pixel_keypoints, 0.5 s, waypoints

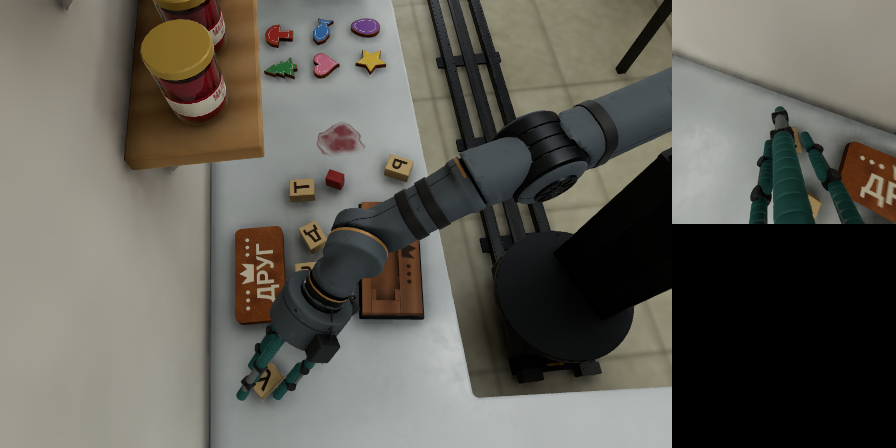R -117 243 748, -49 74 46, -86 -49 -14, 55. Base. Camera 839, -2 -41 -91

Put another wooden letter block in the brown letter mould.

R459663536444749532404717533
